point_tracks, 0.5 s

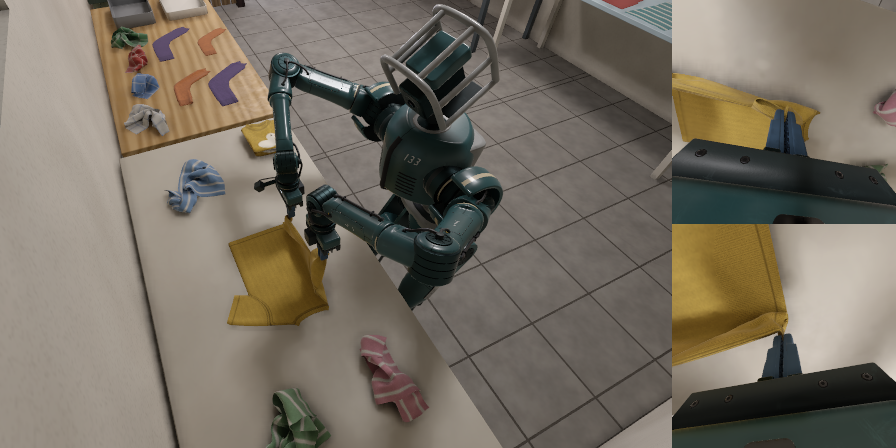R -143 -37 1274, -2 64 77, -43 -70 57, 2. L -35 81 1084, -2 64 76, 44 69 -57, 3. Base. Camera 1879, 1 -64 -77
0: (287.3, 184.3, 1.182)
1: (291.2, 213.8, 1.268)
2: (288.7, 209.1, 1.280)
10: (321.8, 224.5, 0.992)
11: (323.8, 256.2, 1.077)
12: (320.2, 249.9, 1.091)
base: (0.000, 0.000, 0.000)

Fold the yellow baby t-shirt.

0: (295.5, 182.0, 1.191)
1: (294.7, 212.3, 1.273)
2: (292.3, 208.0, 1.285)
10: (338.2, 220.0, 1.010)
11: (335.0, 252.7, 1.091)
12: (331.5, 246.8, 1.104)
